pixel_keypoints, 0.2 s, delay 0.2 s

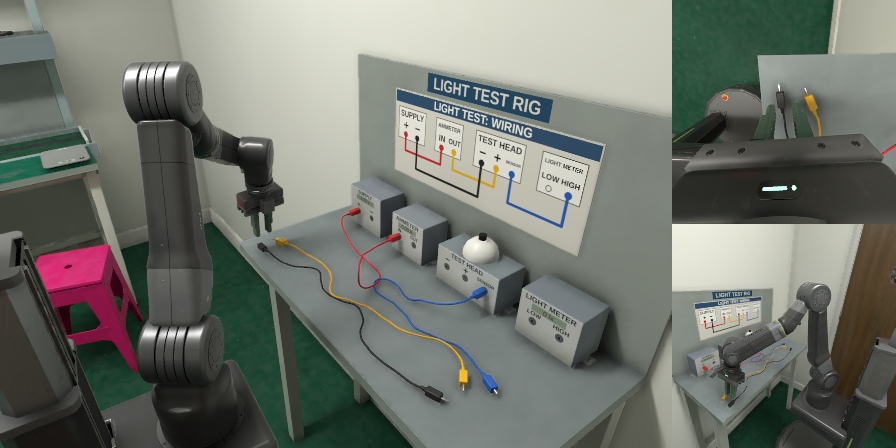R -195 14 1241, -4 81 58, 80 -33 51, 24. Base. Camera 1537, -4 -87 -49

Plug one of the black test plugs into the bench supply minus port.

R422455504418517503431508503 B500500500
